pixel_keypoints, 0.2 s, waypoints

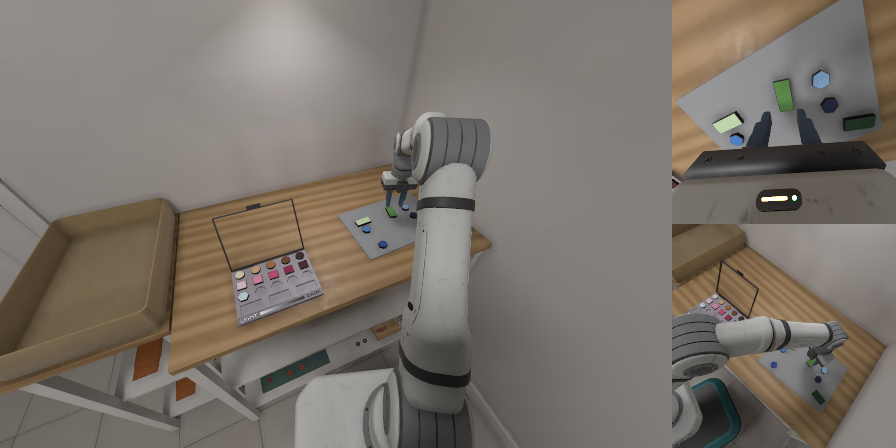R 211 -76 865, -1 72 69, 100 -4 6, 36. Base. Camera 1408, 0 -73 -69

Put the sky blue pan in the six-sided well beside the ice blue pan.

R573421532558463529573462529 B500500500
